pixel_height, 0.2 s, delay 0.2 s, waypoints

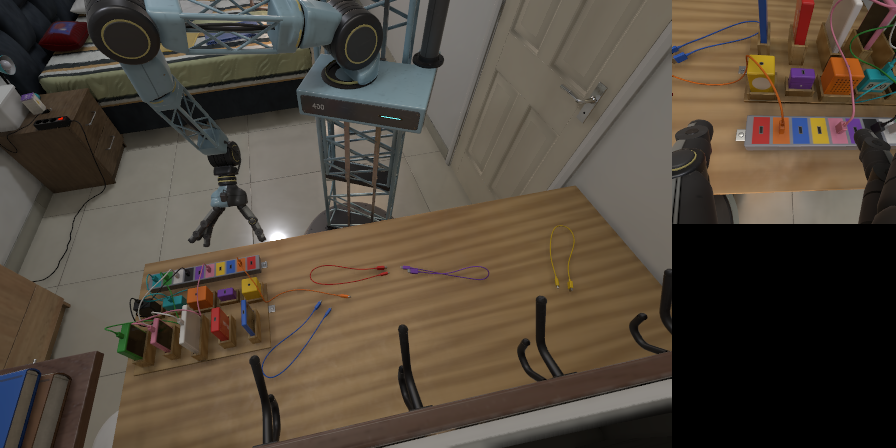R -379 885 588, 6 65 -76, -99 -6 -13, 152, tips 0 -91 177, 30 125 157, 0 90 178, -30 125 156. Camera 1016, -3 81 58, 100 4 0

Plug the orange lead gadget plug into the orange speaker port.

R240239143507476497479t500514499i500501499m500484500r500500500
